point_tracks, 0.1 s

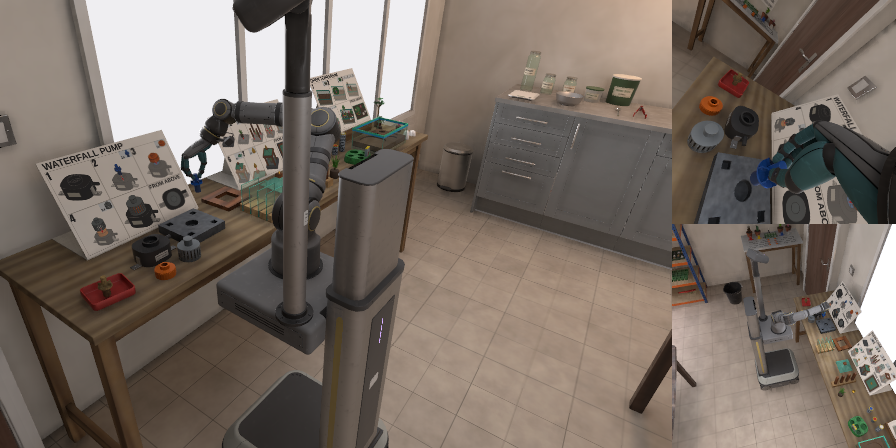R -430 -149 1343, -7 87 49, -91 15 -38, 6, tips 12 30 104, 18 48 105, 3 49 105. Base. Camera 770, 6 -87 -49
0: (191.1, 136.6, 1.284)
1: (199.2, 173.9, 1.348)
2: (190.4, 174.8, 1.338)
3: (0.012, 0.030, 0.104)
4: (0.018, 0.048, 0.105)
5: (0.003, 0.049, 0.105)
base: (0.000, 0.000, 0.000)

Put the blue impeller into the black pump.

0: (189.8, 137.0, 1.281)
1: (197.0, 174.4, 1.344)
2: (190.3, 175.2, 1.336)
3: (0.012, 0.041, 0.100)
4: (0.018, 0.042, 0.102)
5: (0.003, 0.044, 0.103)
